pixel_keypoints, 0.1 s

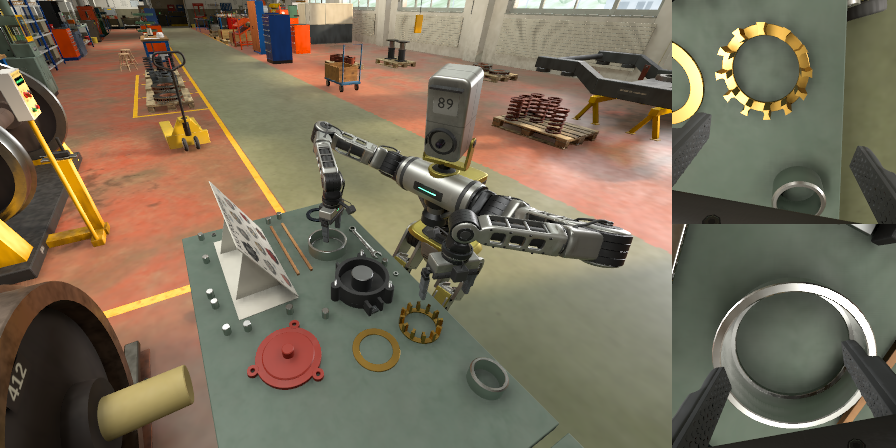R -15 30 1159, 0 82 58, -43 52 -74, 88. L 283 176 809, 0 82 57, 98 -10 14, 110. Base. Camera 774, 0 -82 -58

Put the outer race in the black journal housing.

R493472503500501503487523503 L617547500 B500500500
